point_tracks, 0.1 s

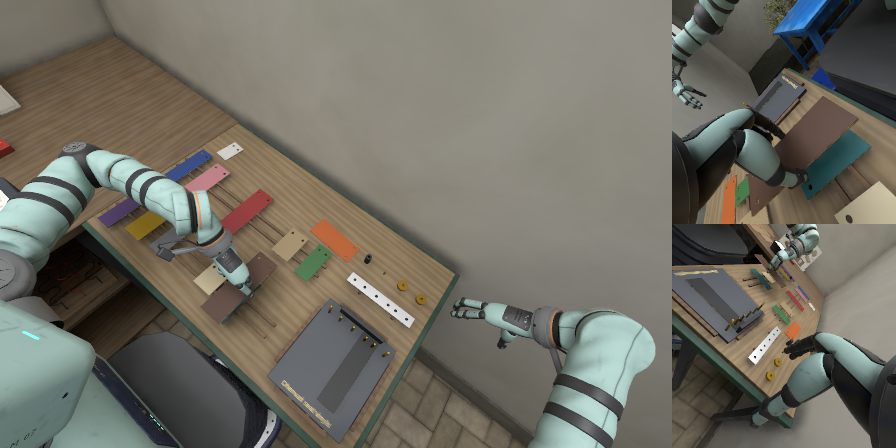R 276 202 589, -11 51 85, -79 -57 24, 81, tips 13 -10 103, 18 89 104, 3 90 105. L -210 134 662, -12 51 85, -78 -58 24, 34, tips 13 -8 104, 12 -71 105, 5 -37 53. Base. Camera 1599, 11 -51 -85
0: (515.6, 310.6, 0.487)
1: (501.0, 344.2, 0.577)
2: (454.5, 310.3, 0.601)
3: (0.013, -0.010, 0.103)
4: (0.018, 0.089, 0.104)
5: (0.003, 0.090, 0.105)
10: (228.6, 262.3, 0.560)
11: (230.1, 276.8, 0.668)
12: (247.5, 292.2, 0.655)
13: (0.013, -0.008, 0.104)
14: (0.012, -0.071, 0.105)
15: (0.005, -0.037, 0.053)
base: (0.000, 0.000, 0.000)

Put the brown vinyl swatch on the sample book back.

0: (515.7, 310.7, 0.487)
1: (501.1, 344.2, 0.577)
2: (454.6, 310.4, 0.601)
10: (250.0, 276.5, 0.547)
11: (251.0, 291.4, 0.654)
12: (264.0, 302.8, 0.644)
13: (0.014, -0.023, 0.103)
14: (0.014, -0.056, 0.104)
15: (0.005, -0.038, 0.053)
